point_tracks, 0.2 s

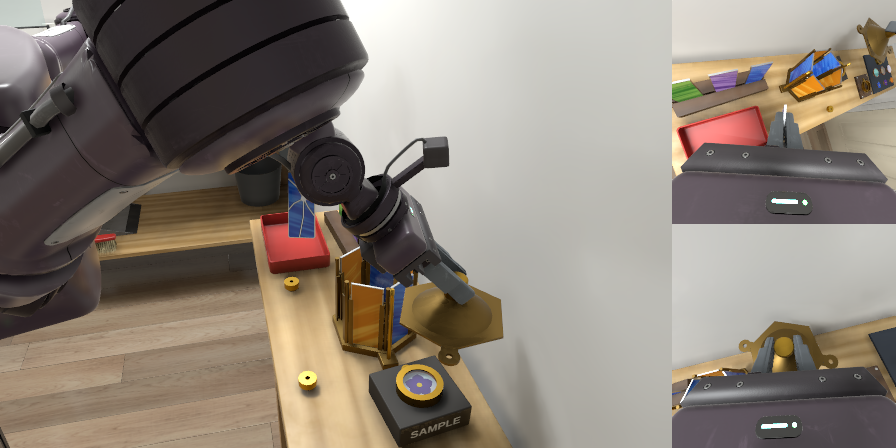R 136 65 623, 70 59 40, 5 52 -85, 27. L -57 -77 917, 47 88 2, -20 13 -97, 2. Base. Camera 1449, -1 -85 -52
0: (384.6, 217.3, 0.575)
1: (451.3, 268.3, 0.643)
2: (461.1, 293.7, 0.603)
10: (266.3, 111.9, 0.914)
11: (298.7, 176.8, 0.906)
12: (302.1, 176.2, 0.927)
base: (0.000, 0.000, 0.000)

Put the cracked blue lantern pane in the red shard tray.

0: (384.5, 217.1, 0.575)
1: (454.0, 275.0, 0.631)
2: (458.2, 285.8, 0.614)
10: (260.5, 117.5, 0.942)
11: (295.9, 178.2, 0.934)
12: (297.5, 178.5, 0.954)
